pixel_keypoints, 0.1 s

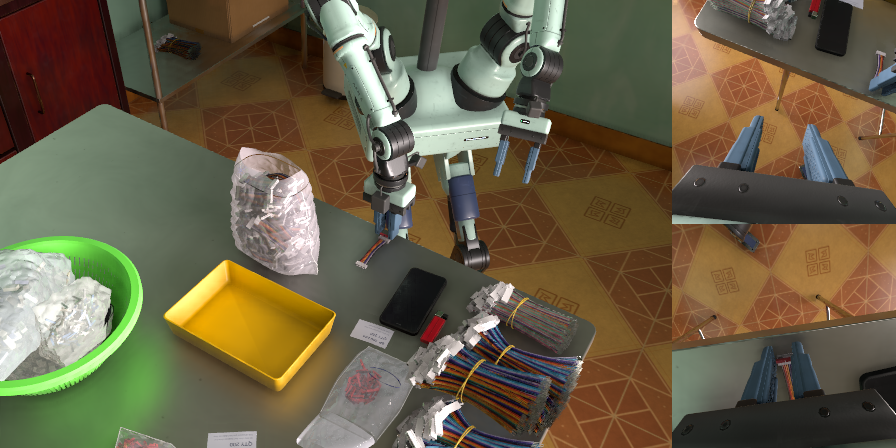R 106 11 1519, 0 75 66, 84 36 -41, 21. L 360 -103 1488, -23 96 15, -92 -27 29, 49. Camera 1029, 1 -75 -66

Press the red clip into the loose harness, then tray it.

R554440501543504500557512502 L689338500
